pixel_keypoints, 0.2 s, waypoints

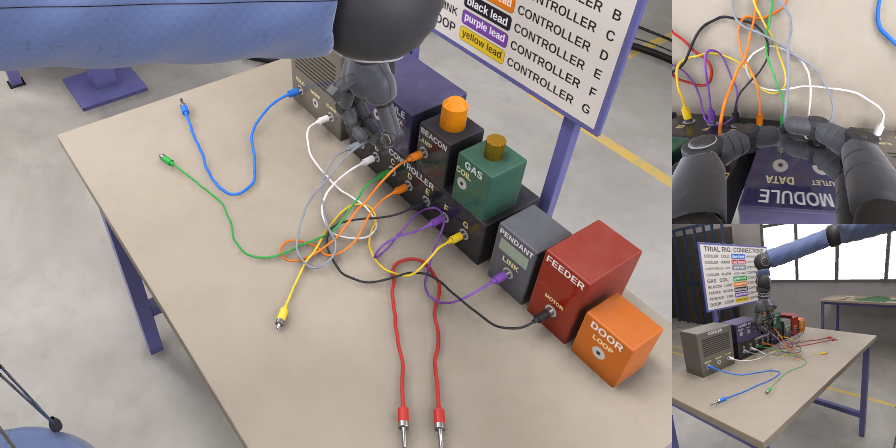R 65 -153 1190, 7 67 74, -58 -57 58, 4, tips 0 -16 159, 15 10 160, -15 13 161. Base. Camera 874, 0 -71 -70

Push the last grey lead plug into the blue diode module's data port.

R535289503541375504533367502t500512492i500490494m500488493 B500500500
